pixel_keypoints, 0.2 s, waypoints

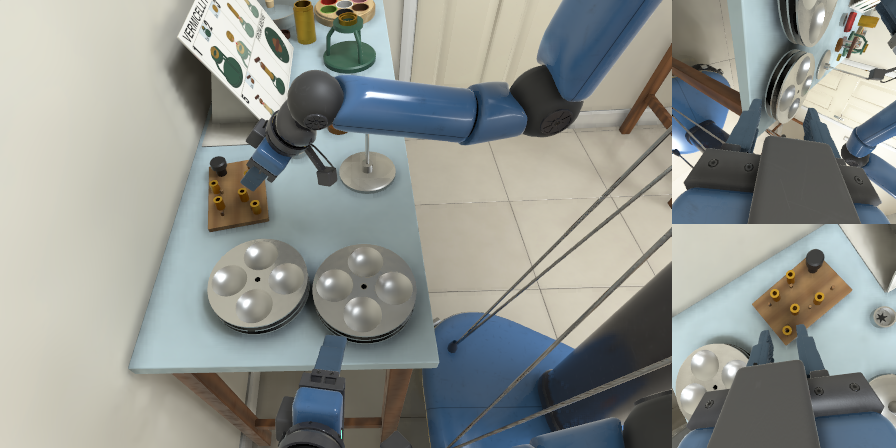R -142 -88 713, -51 34 79, 35 -76 56, 33. L -3 187 533, 16 -34 93, 2 -94 -35, 56. Base. Camera 1442, -6 -61 -79

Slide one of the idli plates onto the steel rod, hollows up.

R447373500413440500426410500 L484765555509634541505703540 B500500500
